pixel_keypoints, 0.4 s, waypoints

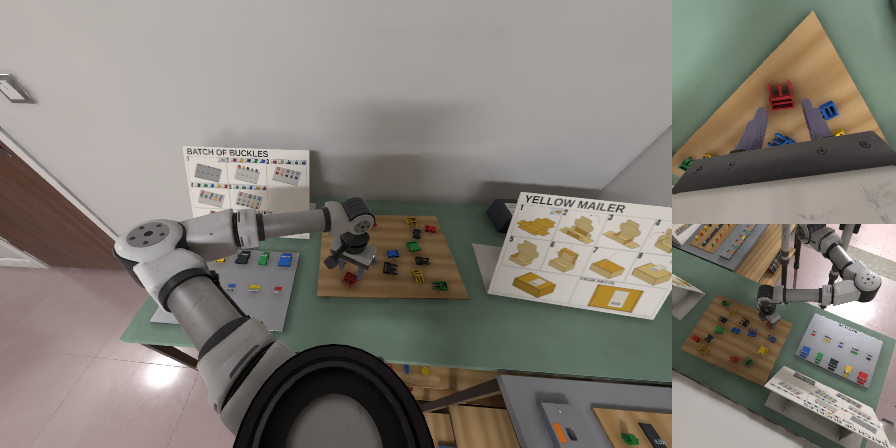R 43 136 657, -1 69 73, -87 -36 33, 48. Base. Camera 624, 0 -69 -73

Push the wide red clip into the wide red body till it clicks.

R518532502525578499506561504
